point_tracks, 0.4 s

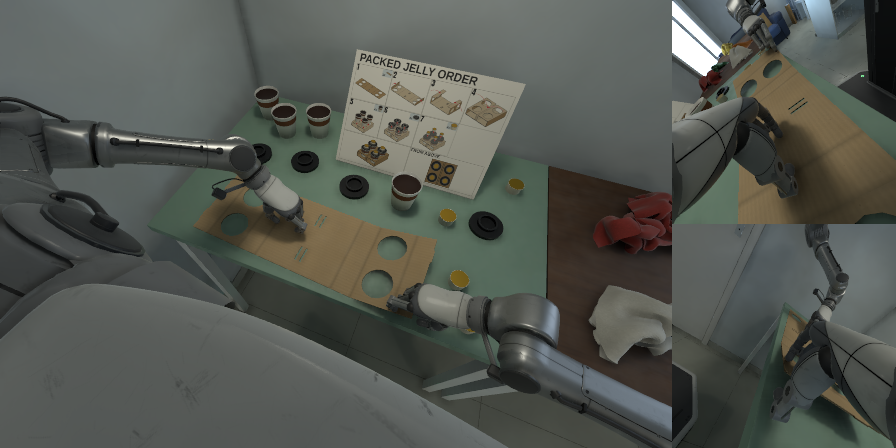R 151 198 637, -28 40 87, -86 -51 -4, 30, tips 14 19 122, 17 83 124, 7 47 80, -11 43 71. L -129 7 782, 1 54 84, -90 -35 24, 29, tips 15 -19 122, 16 -82 124, 7 -47 81, -11 -43 71. Base. Head 28 57. Camera 667, 0 -54 -84
0: (437.4, 306.0, 0.533)
1: (414.7, 320.5, 0.638)
2: (395.1, 309.1, 0.636)
3: (0.014, 0.019, 0.122)
4: (0.017, 0.083, 0.124)
5: (0.007, 0.047, 0.080)
6: (-0.011, 0.043, 0.071)
10: (278.6, 197.7, 0.682)
11: (278.3, 222.3, 0.788)
12: (294.3, 228.9, 0.776)
13: (0.015, -0.019, 0.122)
14: (0.016, -0.082, 0.124)
15: (0.007, -0.047, 0.081)
16: (-0.011, -0.043, 0.071)
base: (0.000, 0.000, 0.000)
head: (0.494, 0.995)

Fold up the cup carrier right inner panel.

0: (435.8, 305.9, 0.538)
1: (413.6, 320.4, 0.644)
2: (394.1, 309.0, 0.642)
3: (0.015, 0.019, 0.122)
4: (0.016, 0.083, 0.123)
5: (0.007, 0.047, 0.081)
6: (-0.011, 0.043, 0.072)
10: (279.6, 200.2, 0.689)
11: (277.9, 223.8, 0.796)
12: (295.5, 231.1, 0.784)
13: (0.015, -0.020, 0.123)
14: (0.013, -0.093, 0.127)
15: (0.007, -0.047, 0.080)
